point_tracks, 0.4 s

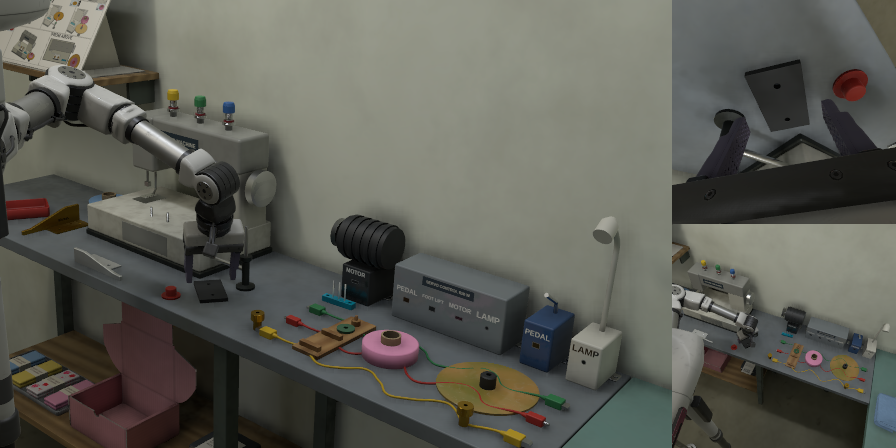R -249 100 1698, -14 78 61, -96 5 -28, 76. Base. Camera 708, 5 -94 -33
0: (213.2, 226.1, 1.625)
1: (233.8, 271.6, 1.712)
2: (185.7, 274.7, 1.685)
base: (0.000, 0.000, 0.000)

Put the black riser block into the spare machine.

0: (212.7, 239.0, 1.641)
1: (231.9, 283.6, 1.726)
2: (187.1, 286.6, 1.702)
